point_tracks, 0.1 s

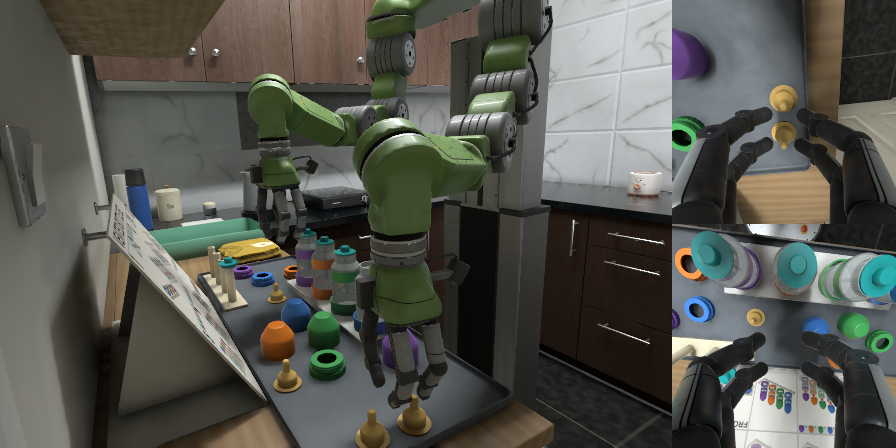R -107 16 780, 6 97 22, 58 15 -80, 36, tips 18 -26 147, 18 26 147, -18 26 147, -18 -26 147. L 75 184 459, 5 97 22, 35 19 -92, 24, tips 19 20 147, 18 -20 147, -18 -19 146, -18 20 146. Base. Camera 354, -5 -97 -22
0: (275.9, 170.8, 0.754)
1: (275.0, 229.0, 0.802)
2: (288.3, 233.6, 0.758)
3: (0.018, -0.026, 0.147)
4: (0.018, 0.026, 0.147)
5: (-0.018, 0.026, 0.147)
6: (-0.018, -0.026, 0.147)
10: (397.9, 284.1, 0.432)
11: (409.2, 391.3, 0.439)
12: (390.5, 370.4, 0.479)
13: (0.019, 0.020, 0.147)
14: (0.018, -0.020, 0.147)
15: (-0.018, -0.019, 0.146)
16: (-0.018, 0.020, 0.146)
base: (0.000, 0.000, 0.000)

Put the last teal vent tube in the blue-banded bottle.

0: (248.2, 171.7, 0.774)
1: (248.2, 228.4, 0.823)
2: (260.0, 233.0, 0.779)
4: (0.018, 0.025, 0.147)
6: (-0.018, -0.027, 0.147)
10: (398.3, 284.0, 0.432)
11: (409.6, 391.2, 0.439)
12: (390.8, 370.2, 0.479)
15: (-0.018, -0.020, 0.146)
16: (-0.018, 0.020, 0.147)
